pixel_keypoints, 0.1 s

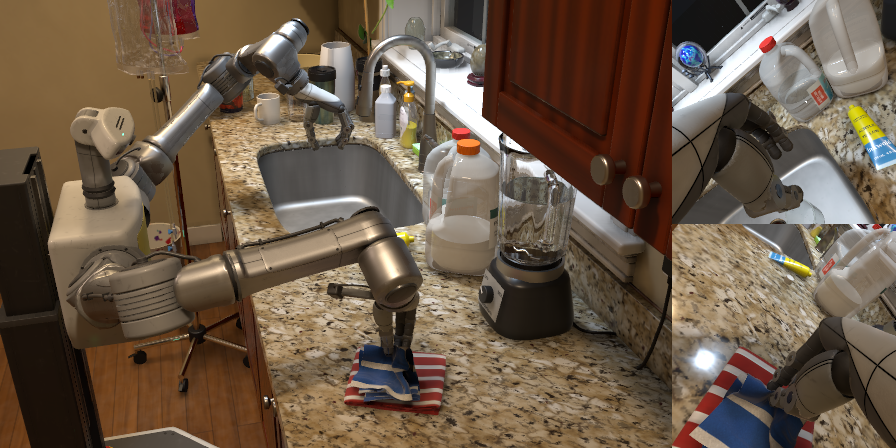R 92 206 1269, 2 90 44, 22 -43 87, 0, tips 17 42 135, 26 54 136, 4 52 135, -11 51 131. L -18 -186 1727, 4 89 44, -99 11 -13, 40, tips 14 -23 134, 25 -79 135, 6 -79 135, -11 -79 131. Camera 1730, -3 -90 -44

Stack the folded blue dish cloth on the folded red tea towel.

R555595524554687524556677523t505540479i493476488m502489494r500501500 L489304500476381500505377501t500500499i499499500m501500500r500501500
